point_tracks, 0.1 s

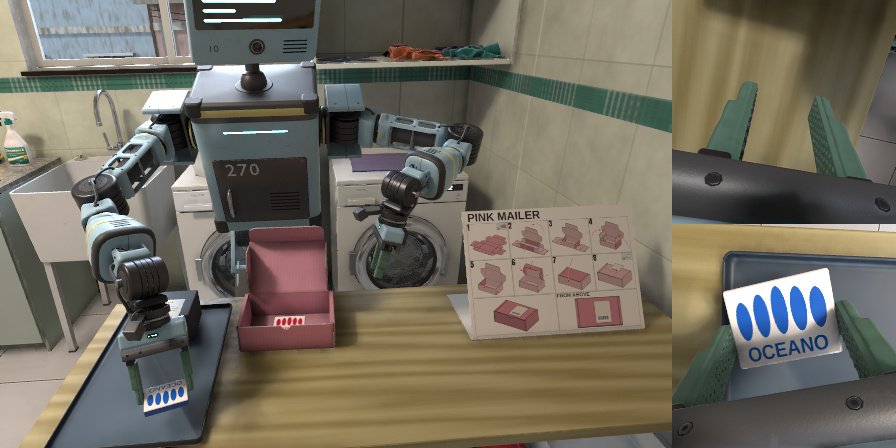R -312 303 782, 18 98 3, -93 18 -31, 74. L 102 110 1051, -24 92 30, -7 -32 94, 40. Base. Camera 1440, -2 -91 -40
0: (151.6, 324.5, 0.779)
1: (191.0, 381.0, 0.797)
2: (136.7, 396.5, 0.768)
10: (389.8, 222.5, 1.015)
11: (374.5, 262.7, 1.079)
12: (378.4, 273.0, 1.023)
base: (0.000, 0.000, 0.000)

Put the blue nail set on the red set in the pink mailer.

0: (152.3, 309.8, 0.801)
1: (196.8, 357.8, 0.836)
2: (147.9, 380.6, 0.789)
10: (389.6, 222.5, 1.015)
11: (374.3, 262.8, 1.079)
12: (378.2, 273.0, 1.023)
